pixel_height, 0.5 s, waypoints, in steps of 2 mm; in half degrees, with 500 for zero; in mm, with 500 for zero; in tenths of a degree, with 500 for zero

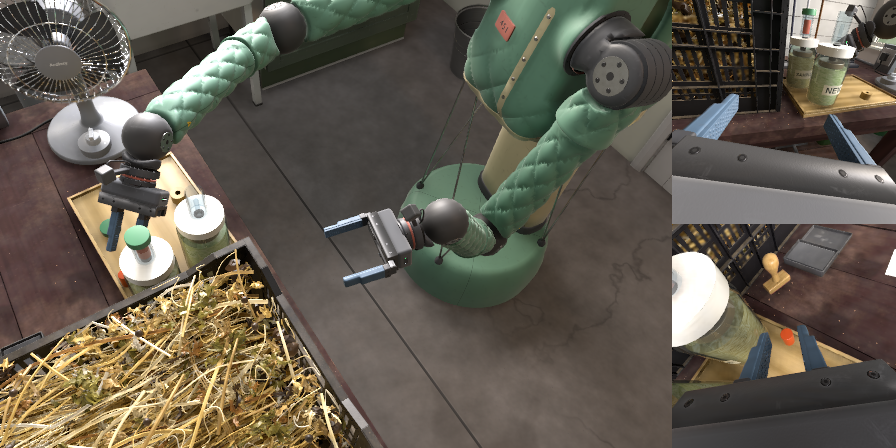R -335 894 545, -21 64 -74, -96 0 27, 34. L 63 875 533, -94 13 -31, -29 14 95, 110. Base. Camera 1771, 5 82 57, 100 -6 0

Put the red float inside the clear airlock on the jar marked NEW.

R122270417500500500500 L339254448500500500500 B500500501
